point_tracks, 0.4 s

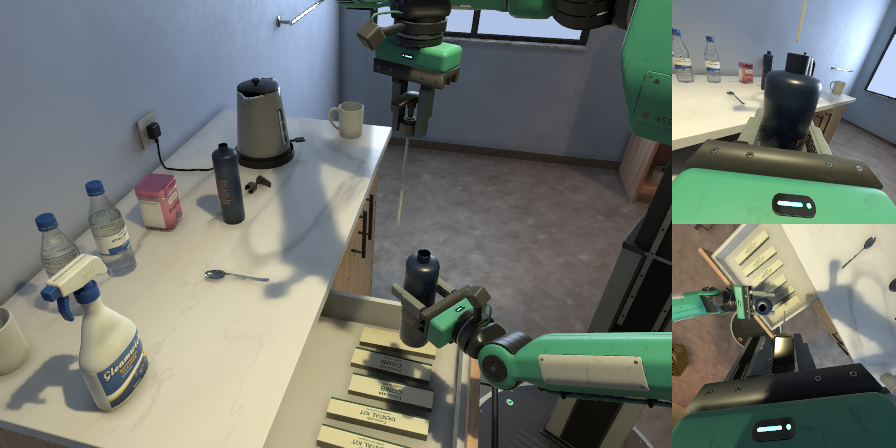R 109 -147 734, -1 81 58, -77 -38 51, 29. L 133 105 869, -60 -46 65, 80 -35 49, 55. Camera 850, 0 -81 -58
0: (417.3, 41.0, 0.664)
1: (422.8, 128.6, 0.721)
2: (394.8, 119.6, 0.746)
10: (463.3, 323.7, 0.790)
11: (425.8, 274.5, 0.887)
12: (395.1, 291.7, 0.850)

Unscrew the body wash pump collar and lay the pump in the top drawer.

0: (414.6, 108.5, 0.715)
1: (409.4, 186.4, 0.771)
2: (388.4, 174.4, 0.795)
10: (463.4, 324.8, 0.789)
11: (424.8, 276.0, 0.884)
12: (396.2, 292.1, 0.850)
